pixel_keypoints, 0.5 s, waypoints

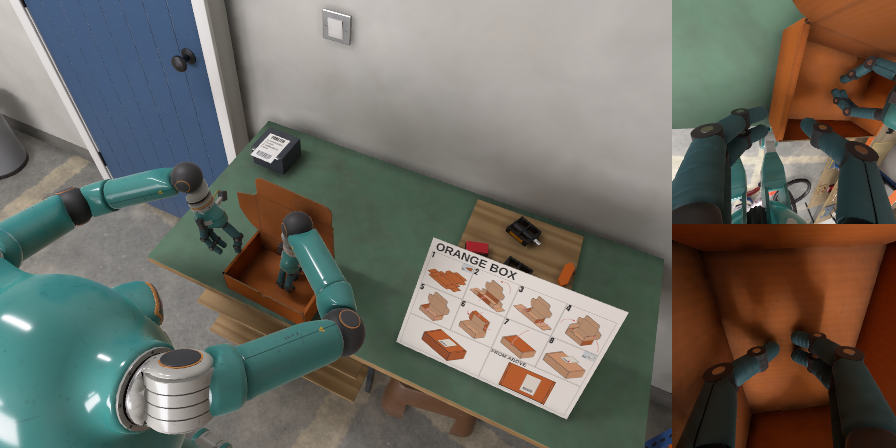R -118 153 1328, -12 63 77, -48 64 -60, 12, tips 0 -14 144, 12 16 147, -12 15 147. L -279 60 1278, 26 71 65, 89 7 -44, 36, tips 0 27 145, 12 -26 146, -12 -26 146. Base. Camera 1161, 1 -62 -79

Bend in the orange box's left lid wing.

R459549505461580506452595502t500493504i500499500m500500500 L352450529388495521370511502t500500500i500500500m500500500 B500500500
